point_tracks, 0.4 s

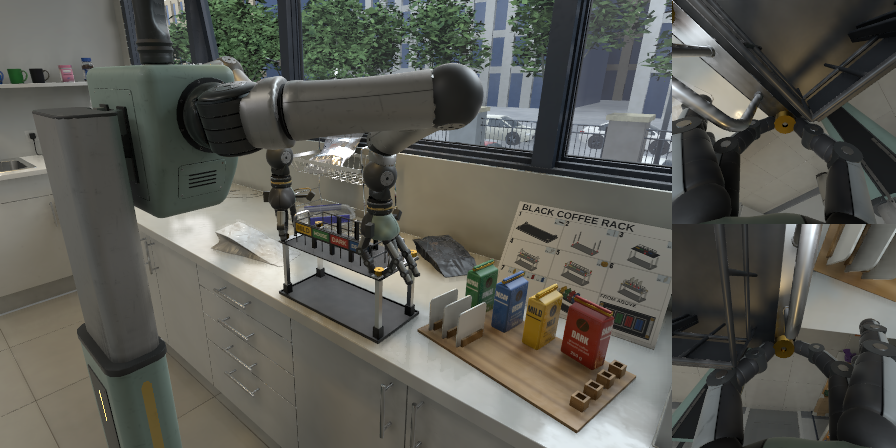R 104 109 1033, 2 94 34, 84 17 -51, 18, tips 0 -19 144, 23 88 141, 0 17 146, -23 88 140. L -155 29 1266, 1 95 33, -2 33 -94, 18, tips 0 19 144, 23 -85 142, 0 -16 146, -23 -90 139. Base. Camera 661, -2 -94 -34
0: (378.4, 221.4, 0.992)
1: (370.9, 266.0, 1.043)
2: (384.9, 269.4, 1.024)
3: (0.000, -0.019, 0.144)
4: (0.023, 0.088, 0.141)
5: (0.000, 0.017, 0.146)
6: (-0.023, 0.088, 0.140)
10: (280.9, 194.0, 1.226)
11: (282.2, 235.0, 1.248)
12: (284.0, 230.6, 1.284)
13: (0.000, 0.019, 0.144)
14: (0.023, -0.085, 0.142)
15: (0.000, -0.016, 0.146)
16: (-0.023, -0.090, 0.139)
base: (0.000, 0.000, 0.000)

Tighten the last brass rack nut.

0: (379.0, 221.4, 0.992)
1: (369.9, 266.8, 1.038)
2: (386.4, 268.5, 1.028)
3: (0.000, -0.020, 0.144)
4: (0.023, 0.092, 0.138)
5: (0.000, 0.018, 0.146)
6: (-0.023, 0.092, 0.138)
10: (280.2, 194.1, 1.226)
11: (284.1, 235.2, 1.247)
12: (281.6, 230.8, 1.283)
13: (0.000, 0.020, 0.144)
14: (0.023, -0.090, 0.139)
15: (0.000, -0.017, 0.146)
16: (-0.023, -0.091, 0.138)
